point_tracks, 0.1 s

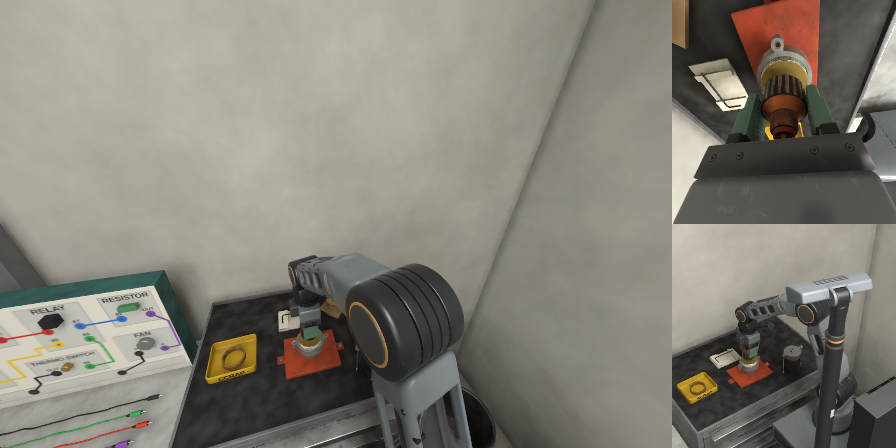R -76 286 637, 0 90 45, 25 43 -87, 51. Base. Camera 673, 0 -89 -46
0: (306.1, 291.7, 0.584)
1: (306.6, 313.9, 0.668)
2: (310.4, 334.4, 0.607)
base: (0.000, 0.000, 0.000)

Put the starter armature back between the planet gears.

0: (306.1, 292.1, 0.584)
1: (306.1, 311.2, 0.678)
2: (311.0, 338.4, 0.597)
